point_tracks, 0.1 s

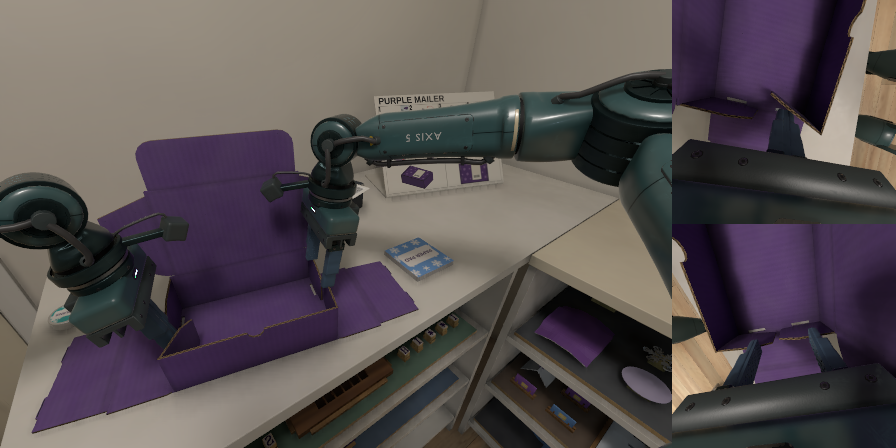R -27 69 490, -15 87 48, -40 -49 77, 63. L -226 150 393, 23 78 58, 37 48 -80, 0. Base. Camera 394, 0 -86 -52
0: (328.9, 199.3, 0.433)
1: (328.5, 280.7, 0.458)
2: (310.3, 250.5, 0.522)
10: (104.5, 273.6, 0.324)
11: (165.3, 341.0, 0.385)
12: (166.6, 329.3, 0.401)
base: (0.000, 0.000, 0.000)

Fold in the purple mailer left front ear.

0: (328.8, 210.6, 0.442)
1: (330.4, 290.9, 0.464)
2: (311.4, 259.9, 0.530)
10: (127.4, 275.3, 0.323)
11: (187.6, 340.6, 0.386)
12: (187.9, 328.9, 0.402)
